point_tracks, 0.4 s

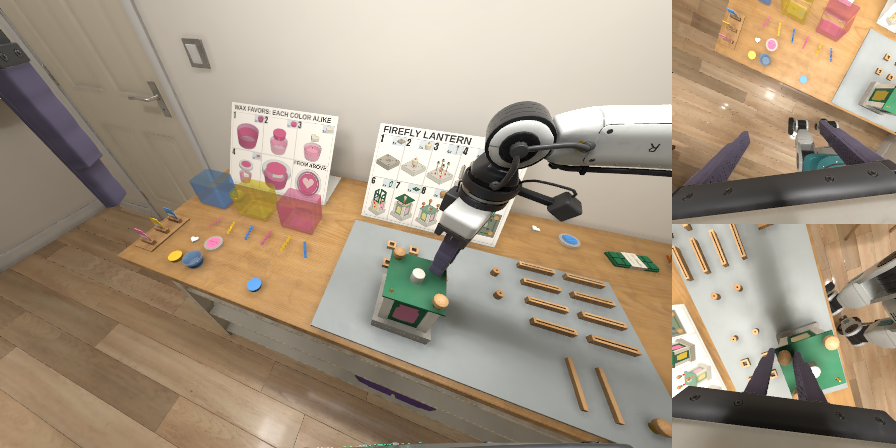R 213 77 448, 0 70 72, -74 49 -47, 34. L -300 -23 218, 0 70 71, 98 -16 16, 128. Base. Camera 544, 0 -70 -72
0: (466.9, 218.8, 0.362)
1: (448.5, 254.0, 0.460)
2: (434.8, 269.2, 0.435)
10: (-170.6, 42.9, 0.133)
11: (113.1, 189.7, 0.230)
12: (-67.8, 210.9, 0.207)
base: (0.000, 0.000, 0.000)

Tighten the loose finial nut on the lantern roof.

0: (467.2, 218.6, 0.362)
1: (437.0, 250.6, 0.466)
2: (447.2, 273.0, 0.429)
10: (-171.2, 42.7, 0.133)
11: (112.9, 189.7, 0.230)
12: (-68.1, 210.9, 0.207)
